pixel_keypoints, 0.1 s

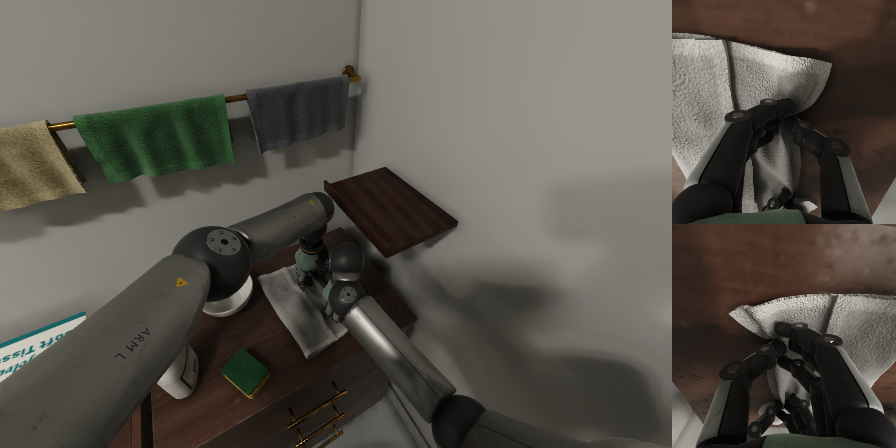R 10 238 756, -5 68 73, -76 44 -47, 2, tips 0 -8 145, 23 -1 145, 0 11 148, -23 -3 145. L -72 158 847, -5 66 75, 88 -33 35, 2, tips 0 8 144, 23 2 143, 0 -11 147, -23 -19 144. Base. Head -8 42. Camera 706, 0 -74 -67

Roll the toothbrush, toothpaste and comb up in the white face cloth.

R505593485505621490501625497t500516492i500497499m500488496r500495497 L474538490479570492476572496t500487494i500501499m500512495r500500500 B500500500
